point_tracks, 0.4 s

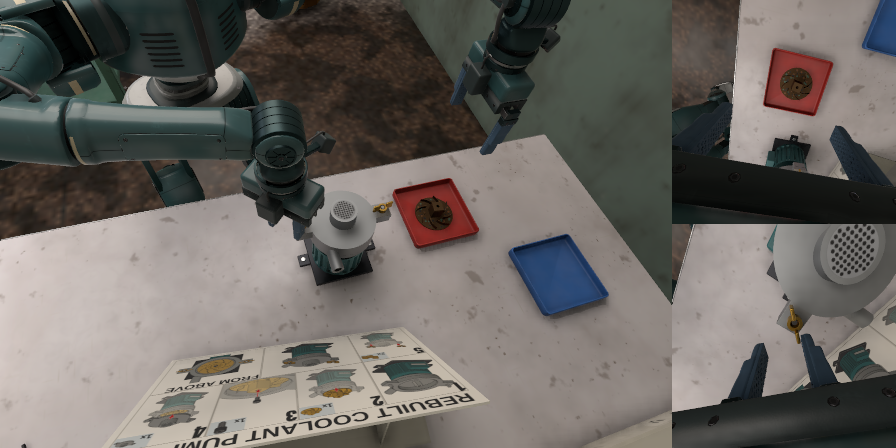R -82 1 610, -7 50 86, 88 44 -19, 38. L 237 -178 646, -7 50 87, 28 84 -46, 110. Base. Camera 705, 7 -50 -86
0: (281.3, 179.8, 0.507)
1: (270.2, 216.1, 0.615)
2: (300.4, 231.8, 0.605)
10: (503.2, 60.5, 0.542)
11: (488.7, 148.9, 0.616)
12: (455.5, 95.4, 0.675)
base: (0.000, 0.000, 0.000)

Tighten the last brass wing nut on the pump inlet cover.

0: (279.9, 157.2, 0.526)
1: (269.3, 196.4, 0.635)
2: (298.6, 211.2, 0.624)
10: (503.2, 60.4, 0.542)
11: (488.7, 148.8, 0.616)
12: (455.5, 95.3, 0.675)
